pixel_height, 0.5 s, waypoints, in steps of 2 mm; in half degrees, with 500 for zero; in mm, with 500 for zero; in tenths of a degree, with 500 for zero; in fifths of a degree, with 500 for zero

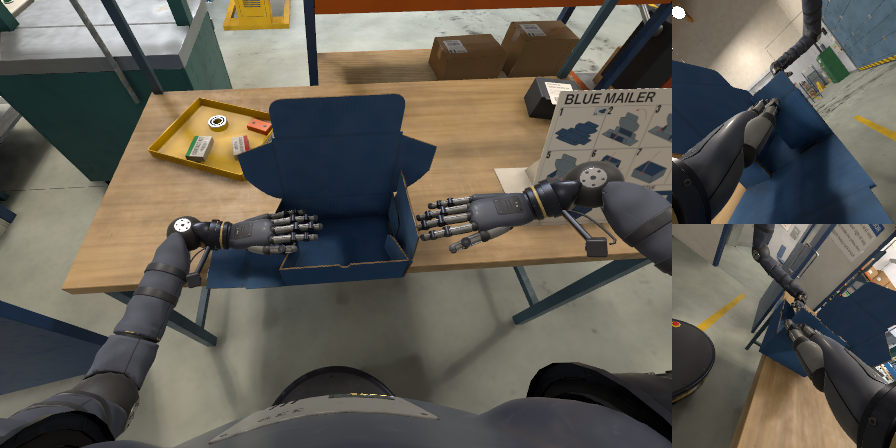R 252 516 286, -24 97 0, -97 -24 0, 29, tips 56 104 74, 27 144 97, 4 153 102, -17 145 97, -40 123 85. L -101 595 311, 67 74 5, -74 67 -3, 27, tips 47 -106 74, 26 -143 97, 4 -153 102, -18 -145 97, -39 -123 85. Base. Head -5 57. Camera 1428, 0 84 54, 100 0 0

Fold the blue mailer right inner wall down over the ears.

R460243456500500500502t500500500i500500500m501502498r500499501l500500499 L291252413501501500504t506503503i501501501m500500500r501500500l499500500 B500500499 E504501
